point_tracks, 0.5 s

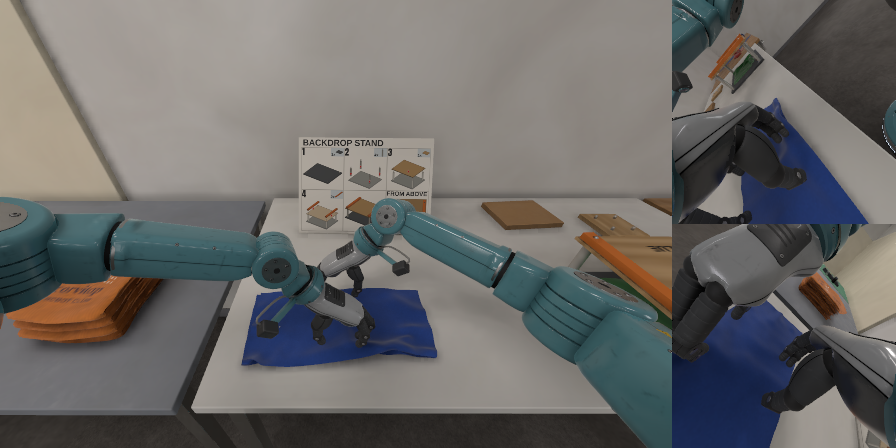R 6 155 575, 1 81 58, -100 2 -2, 56, tips 15 11 124, 21 82 126, 4 82 125. L 9 220 487, -1 81 58, -100 0 -2, 56, tips 15 -11 124, 21 -82 125, 4 -82 125. Base. Head 0 36. Camera 507, 0 -81 -58
0: (337.6, 252.1, 0.505)
1: (354.4, 291.4, 0.576)
2: (320.6, 292.1, 0.575)
3: (0.015, 0.011, 0.124)
4: (0.021, 0.082, 0.126)
5: (0.004, 0.082, 0.125)
10: (341.6, 297.8, 0.417)
11: (319.8, 338.2, 0.486)
12: (359.6, 337.9, 0.488)
13: (0.015, -0.011, 0.124)
14: (0.021, -0.082, 0.125)
15: (0.004, -0.082, 0.125)
base: (0.000, 0.000, 0.000)
head: (-0.001, 0.620)

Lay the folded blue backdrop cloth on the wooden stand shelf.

0: (337.5, 255.3, 0.524)
1: (353.7, 292.6, 0.595)
2: (321.0, 294.3, 0.592)
4: (0.022, 0.082, 0.126)
5: (0.004, 0.083, 0.125)
10: (342.9, 304.4, 0.427)
11: (321.9, 343.8, 0.495)
12: (360.8, 342.0, 0.498)
